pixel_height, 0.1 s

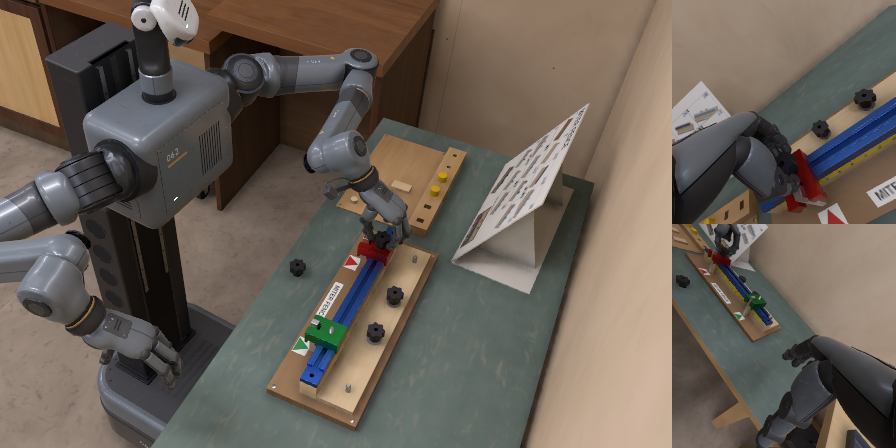R -272 997 664, 0 100 0, 100 0 -9, 96, tips 17 -13 122, 29 106 123, 6 107 125, -18 107 121. L 162 1066 1045, 0 100 1, -92 0 38, 31, tips 17 -22 123, 25 -68 125, 6 -71 124, -13 -40 66. Camera 1179, 4 70 71, 100 -6 0

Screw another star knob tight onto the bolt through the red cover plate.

R139361182500500500500t500500500i500500500m500500500r500500500 L381237114500546500482t501485498i500504499m500507499r500500497
